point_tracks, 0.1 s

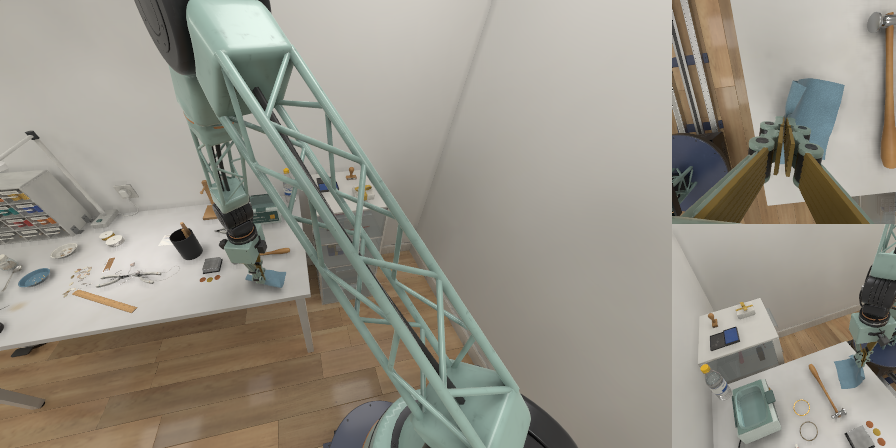R -298 213 883, 0 74 67, 8 -67 74, 2. Camera 829, 0 -74 -67
0: (251.6, 257.6, 0.803)
1: (258.4, 279.3, 0.875)
2: (260.2, 274.7, 0.891)

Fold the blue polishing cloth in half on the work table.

0: (252.0, 256.2, 0.807)
1: (258.9, 277.8, 0.881)
2: (260.5, 273.5, 0.895)
